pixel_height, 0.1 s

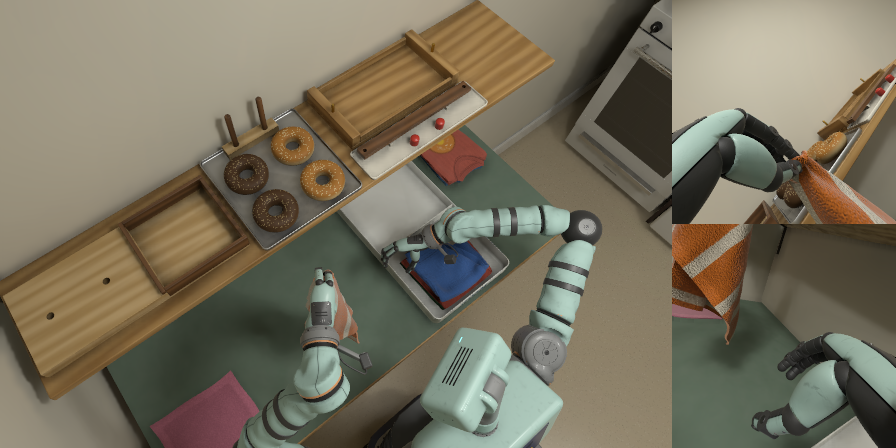R 156 1266 508, -26 88 -39, -96 -18 24, 49, tips 13 8 104, 18 70 105, 3 71 105. L -27 901 331, -4 71 70, 4 70 -71, 0, tips 15 -36 103, 18 -49 106, 4 -46 103. Base. Camera 1473, -1 89 45, 100 1 0

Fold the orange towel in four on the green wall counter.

R396265208500500500501t500500500i500500500m500500500 L323281573t500488495i499512495m500503499 B500500500
